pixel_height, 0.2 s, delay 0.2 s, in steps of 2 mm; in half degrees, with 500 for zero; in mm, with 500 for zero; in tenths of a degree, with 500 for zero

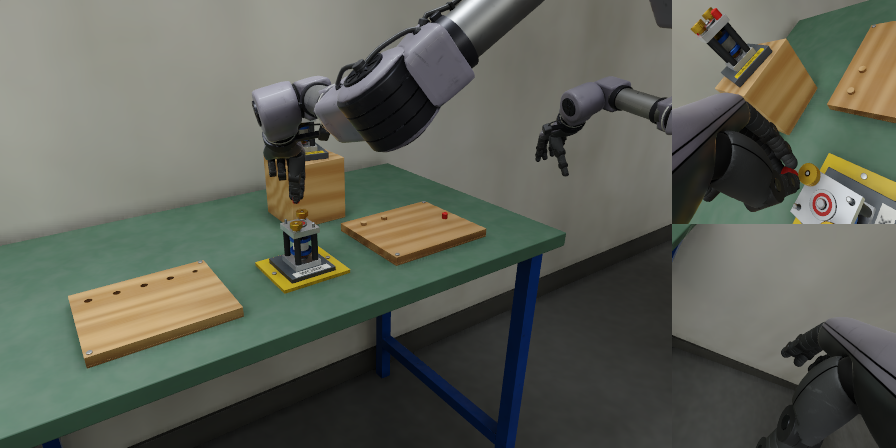R 569 420 1343, 20 98 10, -17 -7 98, 96, tips 15 -12 123, 26 105 124, 5 106 125, -16 106 122, -40 102 103. L -89 359 986, 1 100 0, -1 0 -100, 4, tips 15 -38 124, 21 -56 125, 5 -58 125, -12 -43 56, -28 -39 51. Base. Camera 1365, -1 40 92, 100 3 0

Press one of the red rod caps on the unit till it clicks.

R552163473500500500500i500500500r500500500 L285202497500497500496t503478491i499512495m500512494r500500500l500500500 B500500500
